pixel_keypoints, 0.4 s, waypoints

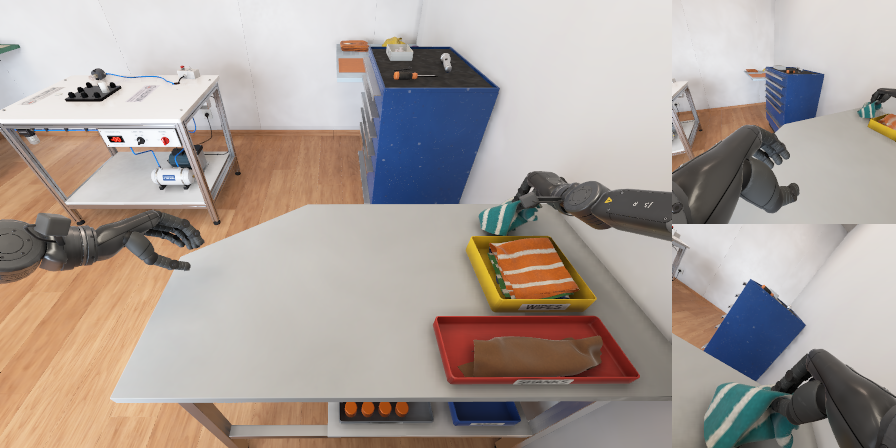R 475 -59 764, 4 37 93, 7 -93 37, 1, tips 16 34 126, 26 48 125, 4 53 127, -13 48 123, -28 49 110. L -266 51 536, 68 52 52, -13 78 -61, 35, tips 15 -22 125, 21 -72 125, 4 -72 125, -12 -73 122, -27 -75 109. Base. Head 0 40. Camera 574, 0 -73 -68

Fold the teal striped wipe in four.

R723389422691437436689430433t502528489i494490496m500491496r500500499l500501500 L288489511350561498365519504t500500500m500500500l500500500 B500500500
